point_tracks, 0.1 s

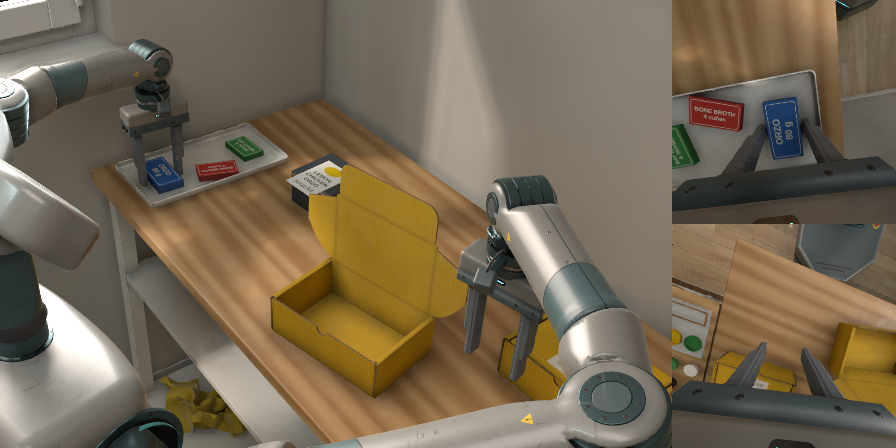R 222 186 1240, -2 81 59, -74 -41 53, 64. L -367 -105 1856, -3 81 59, -83 31 -46, 68. Base. Camera 1034, 3 -81 -59
0: (505.2, 290.2, 1.169)
1: (519.1, 370.4, 1.217)
2: (468.9, 341.0, 1.262)
10: (154.7, 122.9, 1.785)
11: (140.2, 178.8, 1.835)
12: (179.1, 167.0, 1.876)
base: (0.000, 0.000, 0.000)

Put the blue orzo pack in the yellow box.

0: (505.2, 290.2, 1.169)
1: (519.0, 370.4, 1.218)
2: (468.9, 340.9, 1.262)
10: (154.6, 123.0, 1.786)
11: (141.0, 178.6, 1.837)
12: (178.1, 167.4, 1.876)
